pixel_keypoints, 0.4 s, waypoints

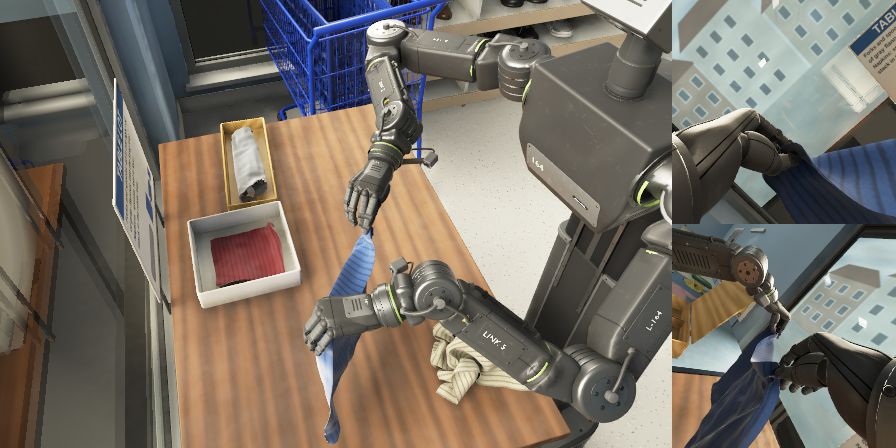R 57 3 994, -20 93 31, -39 22 -90, 0, tips 16 47 102, 18 56 105, 5 36 103, -11 41 102, -23 43 92. L -35 170 844, -54 64 55, 83 27 49, 0, tips 15 -31 105, 22 -40 105, 3 -40 107, -11 -39 102, -23 -40 92. Base. Camera 1906, -3 -67 -74

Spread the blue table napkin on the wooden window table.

R545407499t500514493i500488497m499498498r500500500l500500500 L520599499t500476489i494511495m501508495r500500500l500500500 B494491462
